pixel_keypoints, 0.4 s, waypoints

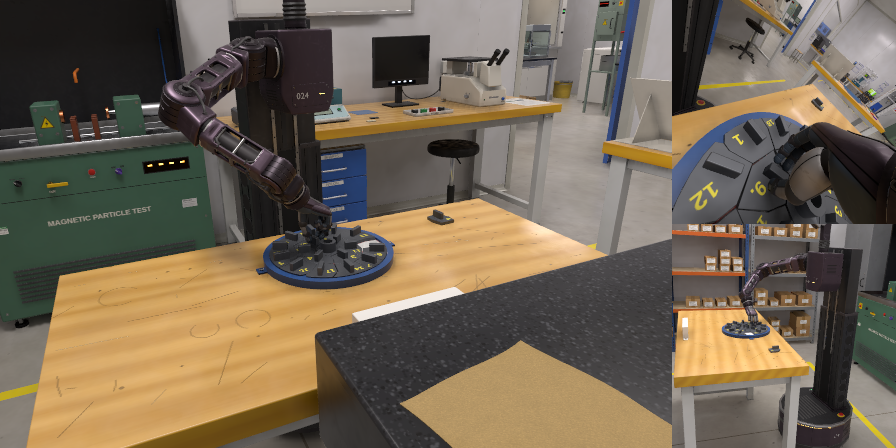R -51 29 1187, 2 92 40, 79 -26 55, 17, tips 12 25 104, 20 54 105, 5 54 105, -8 34 55, -18 33 49. Base. Camera 497, -3 -93 -36

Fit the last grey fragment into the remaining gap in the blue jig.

R489423503482498502498491504t500496500i500504500m500504500r500500500l501500501 B500500500
